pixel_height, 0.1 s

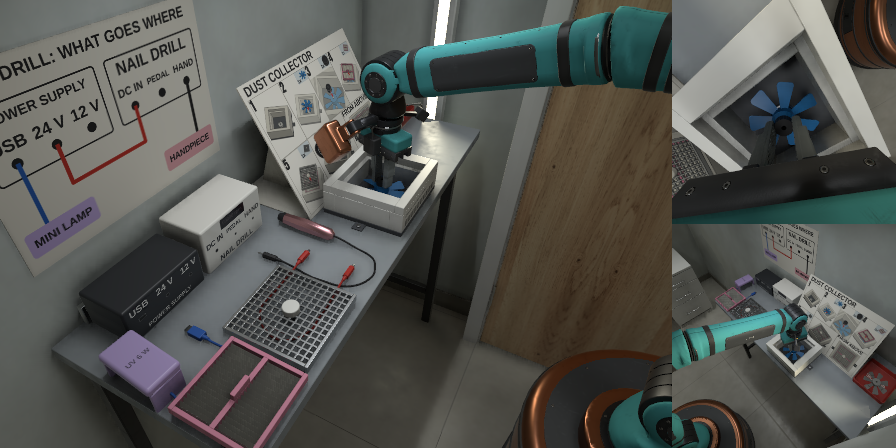R 95 564 860, 0 100 0, 62 0 -78, 23. Camera 621, -1 63 78, 100 1 0

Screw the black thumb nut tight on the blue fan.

R381178057500571500477
